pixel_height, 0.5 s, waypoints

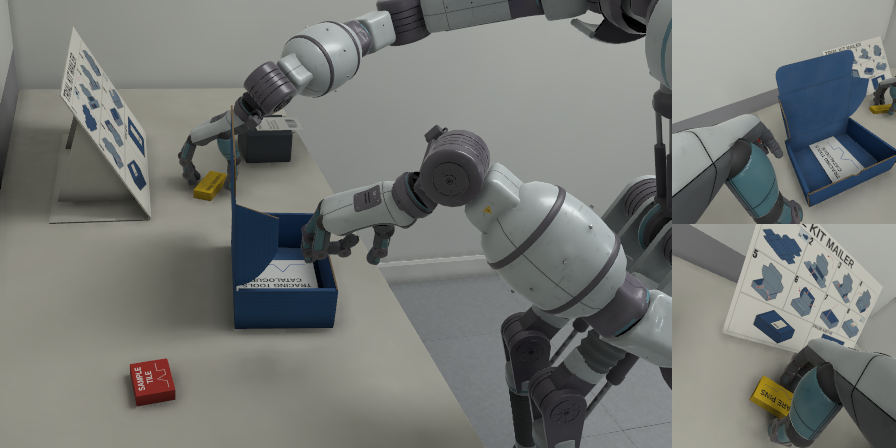R -198 745 1425, 0 100 1, -98 0 21, 59, tips 21 18 153, 30 98 154, 6 98 154. L 72 600 939, -4 94 35, 99 0 12, 51, tips 21 -9 153, 21 -107 155, 9 -54 93. Base. Camera 772, 5 50 86, 99 -10 0

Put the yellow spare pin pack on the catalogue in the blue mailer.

R210178026500500500471t500515500i500486500m500486500 L341253172500500500499t500499500i500500500m500500501 B500500500
